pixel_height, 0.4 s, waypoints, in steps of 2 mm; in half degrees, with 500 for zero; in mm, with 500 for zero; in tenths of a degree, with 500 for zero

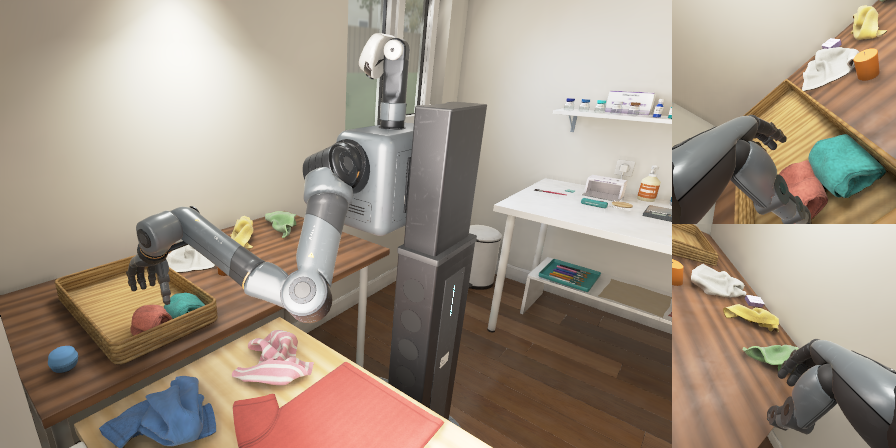R -29 476 1548, 0 100 -1, -95 0 32, 40, tips 17 18 124, 26 76 124, 6 75 125, -15 75 121. L -437 536 914, 0 100 0, 71 0 -70, 91, tips 17 7 123, 29 -100 124, 6 -101 124, -17 -101 121. Base. Camera 1378, 1 36 93, 100 -2 0

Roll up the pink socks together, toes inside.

R325194451t500500500i500500500m500500500r500500500 L153274441501500500499t500499500i500501500m500500500r500500500 B500500499
